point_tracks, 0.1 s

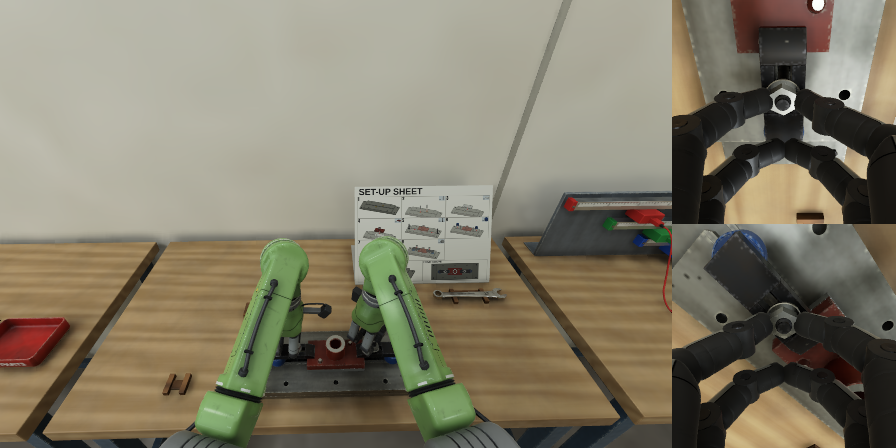R 72 262 690, -5 79 61, -62 45 -64, 12, tips 19 -13 147, 18 14 146, -18 6 143, -18 -7 143. L -108 271 677, -6 81 58, -1 58 -81, 11, tips 18 13 146, 18 -14 146, -18 -5 143, -18 7 143. Base. Camera 702, 0 -81 -58
0: (373.5, 305.0, 0.616)
1: (370.4, 333.0, 0.700)
2: (362.7, 342.6, 0.680)
3: (0.019, -0.013, 0.147)
4: (0.018, 0.014, 0.146)
5: (-0.018, 0.006, 0.143)
6: (-0.018, -0.007, 0.143)
10: (285.2, 309.5, 0.607)
11: (285.9, 350.4, 0.665)
12: (287.9, 337.7, 0.690)
13: (0.018, 0.013, 0.146)
14: (0.018, -0.014, 0.146)
15: (-0.018, -0.005, 0.143)
16: (-0.018, 0.007, 0.143)
base: (0.000, 0.000, 0.000)

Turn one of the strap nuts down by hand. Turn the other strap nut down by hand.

0: (375.3, 303.9, 0.620)
1: (373.2, 334.1, 0.698)
2: (365.5, 337.2, 0.692)
3: (0.019, 0.001, 0.141)
4: (0.018, -0.004, 0.138)
5: (-0.018, -0.004, 0.139)
6: (-0.018, 0.003, 0.139)
10: (286.7, 307.7, 0.613)
11: (285.8, 344.0, 0.679)
12: (291.2, 337.2, 0.693)
13: (0.018, 0.000, 0.141)
14: (0.018, 0.004, 0.139)
15: (-0.018, 0.004, 0.139)
16: (-0.018, -0.004, 0.139)
